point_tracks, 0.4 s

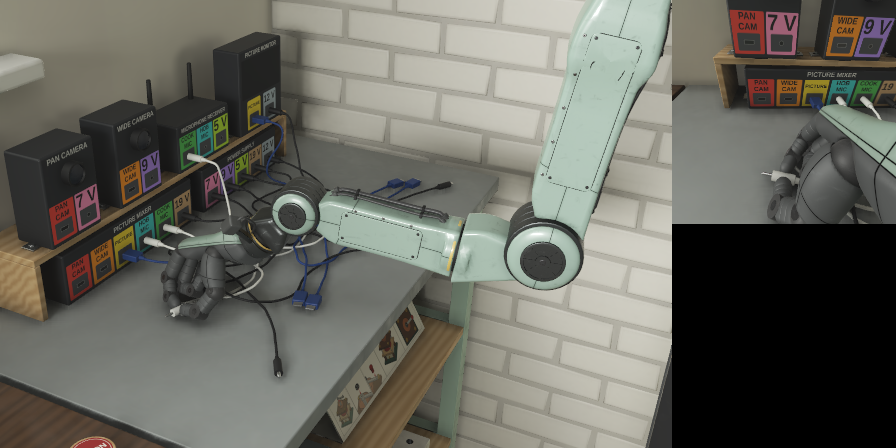R -240 136 1258, -41 91 7, -68 -35 65, 0, tips 23 41 129, 25 66 131, 8 53 83, -14 48 73. Base. Camera 707, 2 -89 -46
0: (208.8, 240.7, 1.250)
1: (181.2, 315.1, 1.252)
2: (174.0, 309.6, 1.265)
3: (0.023, 0.041, 0.129)
4: (0.025, 0.066, 0.131)
5: (0.008, 0.053, 0.083)
6: (-0.014, 0.048, 0.073)
base: (0.000, 0.000, 0.000)

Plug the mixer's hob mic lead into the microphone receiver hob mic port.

0: (209.1, 234.7, 1.246)
1: (181.2, 309.3, 1.248)
2: (173.9, 303.8, 1.261)
3: (0.023, 0.044, 0.128)
4: (0.026, 0.063, 0.130)
5: (0.008, 0.053, 0.081)
6: (-0.014, 0.050, 0.072)
